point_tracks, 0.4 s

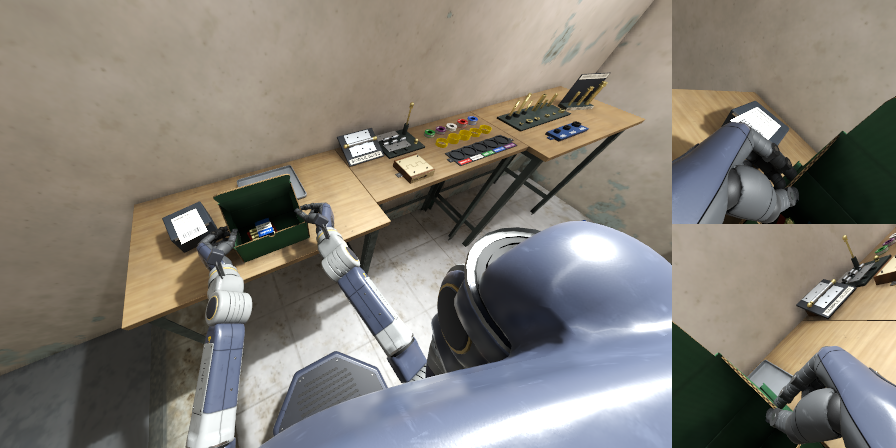R -103 -41 671, -82 -20 54, 51 -69 51, 0, tips 19 38 125, 16 53 126, 6 45 63, -10 43 56, -22 42 51. L -292 22 616, 16 -57 81, 98 15 -8, 4, tips 14 -37 125, 22 -56 126, 3 -55 125, -11 -46 121, -28 -50 109. Base. Camera 625, 0 -61 -80
0: (332.9, 216.8, 0.606)
1: (298.5, 211.4, 0.666)
2: (302.4, 207.0, 0.676)
3: (0.019, 0.038, 0.125)
4: (0.016, 0.053, 0.126)
5: (0.006, 0.045, 0.063)
6: (-0.010, 0.043, 0.056)
7: (-0.022, 0.042, 0.051)
10: (201.0, 262.0, 0.519)
11: (233.0, 231.8, 0.615)
12: (224.8, 230.4, 0.617)
13: (0.014, -0.037, 0.125)
14: (0.022, -0.056, 0.126)
15: (0.003, -0.055, 0.125)
16: (-0.011, -0.046, 0.121)
17: (-0.028, -0.050, 0.109)
base: (0.000, 0.000, 0.000)

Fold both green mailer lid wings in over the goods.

0: (332.3, 217.9, 0.613)
1: (298.3, 213.3, 0.673)
2: (302.3, 208.8, 0.684)
3: (0.015, 0.055, 0.118)
4: (0.018, 0.039, 0.120)
10: (201.2, 262.0, 0.519)
11: (233.8, 231.9, 0.614)
12: (224.4, 230.3, 0.617)
13: (0.014, -0.034, 0.125)
14: (0.021, -0.059, 0.126)
15: (0.004, -0.058, 0.126)
16: (-0.011, -0.048, 0.121)
17: (-0.028, -0.053, 0.109)
